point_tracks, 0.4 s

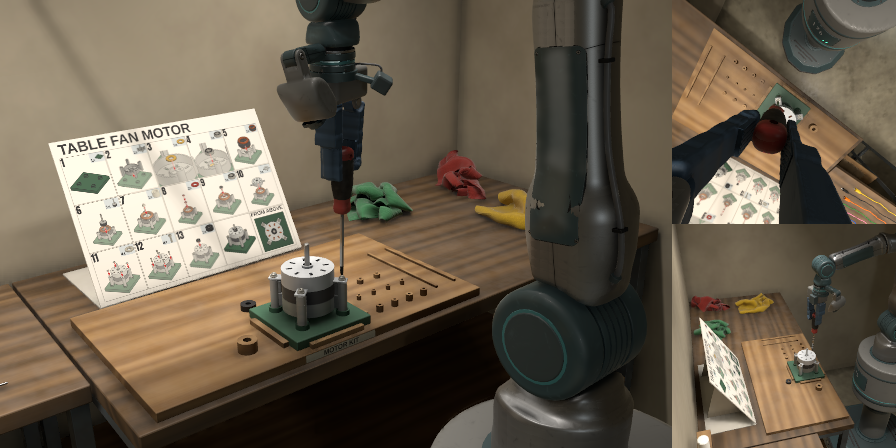R -3 -77 1092, 1 93 36, -55 30 -78, 31. Base. Camera 579, -2 -94 -35
0: (331.7, 87.2, 1.049)
1: (342.3, 165.7, 1.112)
2: (322.8, 174.4, 1.072)
base: (0.000, 0.000, 0.000)

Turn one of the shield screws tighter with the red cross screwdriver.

0: (335.7, 87.0, 1.036)
1: (337.9, 166.9, 1.098)
2: (335.0, 175.2, 1.058)
